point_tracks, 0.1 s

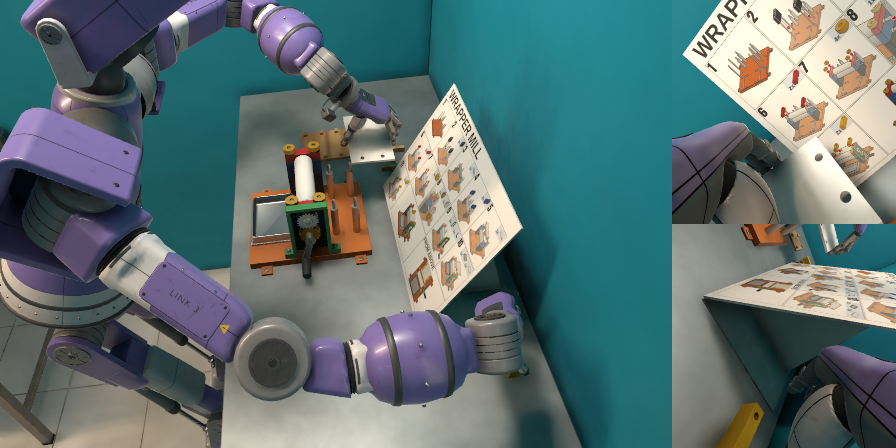R 295 194 917, 57 53 63, -12 -70 70, 68, tips 15 -10 124, 15 104 124, 6 43 74, -10 40 66. L 77 -189 1220, -2 53 85, -99 7 -7, 92, tips 15 11 123, 21 -97 126, 4 -95 125, -12 -96 122. Base. Camera 878, -7 -70 -71
0: (480.9, 307.2, 0.842)
1: (518.9, 360.6, 0.887)
2: (500.7, 316.0, 0.948)
3: (0.015, -0.010, 0.124)
4: (0.015, 0.104, 0.124)
5: (0.006, 0.043, 0.074)
6: (-0.010, 0.040, 0.066)
10: (373.7, 100.6, 1.119)
11: (344.5, 140.6, 1.216)
12: (393.7, 137.5, 1.224)
13: (0.015, 0.011, 0.123)
14: (0.021, -0.097, 0.126)
15: (0.004, -0.095, 0.125)
16: (-0.012, -0.096, 0.122)
base: (0.000, 0.000, 0.000)

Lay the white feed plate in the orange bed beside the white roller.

0: (481.1, 307.2, 0.842)
1: (519.1, 360.7, 0.886)
2: (500.9, 316.1, 0.948)
4: (0.015, 0.104, 0.125)
6: (-0.010, 0.040, 0.065)
10: (362.1, 107.8, 1.071)
11: (336.0, 149.4, 1.167)
12: (380.4, 147.1, 1.174)
13: (0.014, -0.013, 0.127)
14: (0.021, -0.085, 0.128)
15: (0.004, -0.087, 0.125)
16: (-0.013, -0.091, 0.122)
